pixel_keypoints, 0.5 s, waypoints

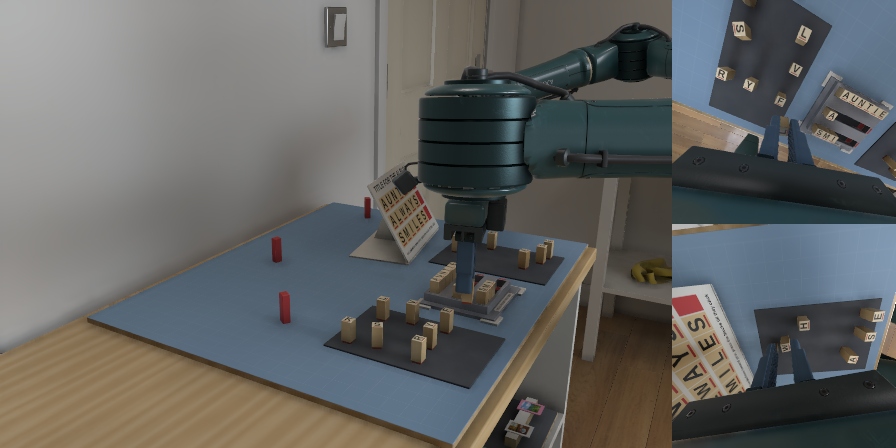R 244 -9 1139, 1 95 31, 92 12 -38, 19. L 171 75 841, 1 95 31, 32 -30 90, 13. Base. Camera 1222, -1 -95 -31

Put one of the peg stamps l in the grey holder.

R639393500 L633437561634560544620562574 B500500500
